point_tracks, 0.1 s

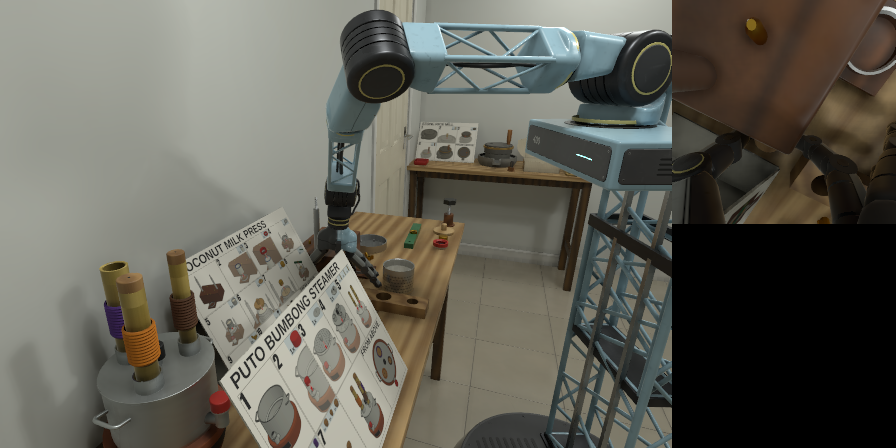R -6 168 1231, -7 93 37, 100 5 7, 50, tips 0 -59 176, 30 126 156, 0 15 178, -30 126 156. Base. Camera 605, -1 -94 -34
0: (335.7, 243.0, 1.187)
1: (321.0, 279.4, 1.228)
2: (344.6, 280.3, 1.233)
3: (0.000, -0.059, 0.176)
4: (0.030, 0.126, 0.156)
5: (0.000, 0.015, 0.178)
6: (-0.030, 0.126, 0.156)
base: (0.000, 0.000, 0.000)

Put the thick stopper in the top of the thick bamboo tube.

0: (335.7, 243.0, 1.187)
1: (321.5, 279.5, 1.228)
2: (344.0, 280.4, 1.233)
3: (0.000, -0.055, 0.176)
5: (0.000, 0.011, 0.177)
6: (-0.030, 0.125, 0.156)
